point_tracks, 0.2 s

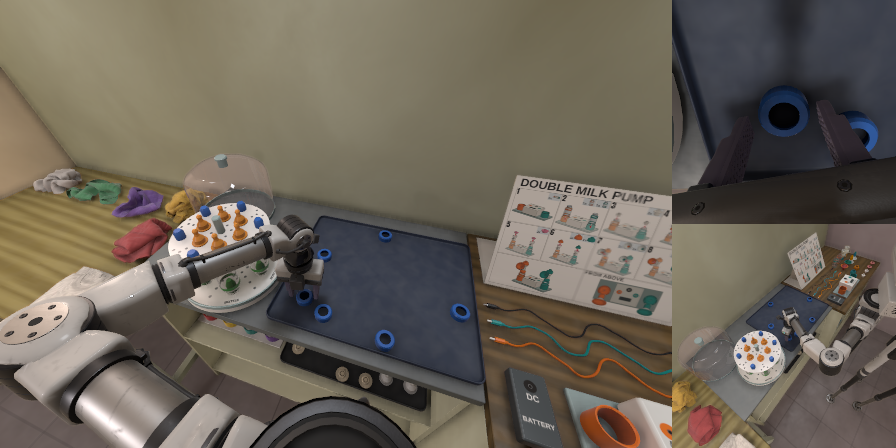R -88 188 679, 0 75 66, 99 8 -9, 58. Base. Camera 626, 0 -75 -66
0: (298.6, 263.5, 0.599)
1: (289.1, 290.1, 0.682)
2: (316.9, 293.1, 0.675)
base: (0.000, 0.000, 0.000)

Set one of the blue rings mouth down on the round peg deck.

0: (299.1, 267.1, 0.608)
1: (290.5, 293.0, 0.691)
2: (316.2, 295.8, 0.685)
